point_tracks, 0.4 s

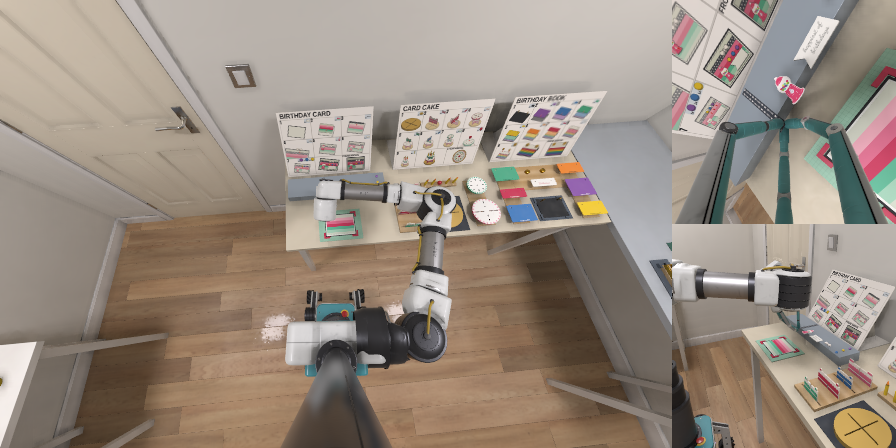R -52 -119 1051, -5 -24 97, 7 97 24, 1, tips 0 -8 199, 6 4 199, -5 3 200. Base. Camera 984, 0 -36 -93
0: (323.9, 201.4, 0.935)
1: (323.6, 195.5, 1.049)
2: (324.0, 199.9, 1.054)
3: (0.000, -0.008, 0.199)
4: (0.006, 0.004, 0.199)
5: (-0.005, 0.003, 0.200)
base: (0.000, 0.000, 0.000)

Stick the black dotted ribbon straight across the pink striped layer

0: (323.8, 201.2, 0.933)
1: (323.6, 195.4, 1.047)
2: (324.0, 199.7, 1.052)
3: (0.000, -0.005, 0.199)
4: (0.003, 0.002, 0.198)
5: (-0.001, 0.001, 0.198)
